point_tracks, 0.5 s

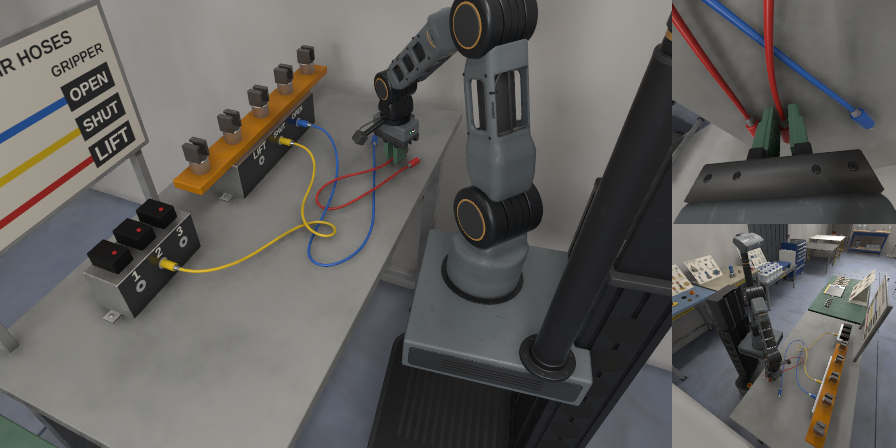R 145 -168 1177, 9 70 71, -68 -48 56, 14. Base. Camera 1551, -4 -74 -68
0: (394.7, 110.2, 1.091)
1: (400.4, 155.9, 1.167)
2: (389.7, 150.2, 1.186)
base: (0.000, 0.000, 0.000)

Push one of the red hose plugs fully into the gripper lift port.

0: (371.5, 85.7, 1.055)
1: (376.5, 132.3, 1.138)
2: (368.6, 130.3, 1.146)
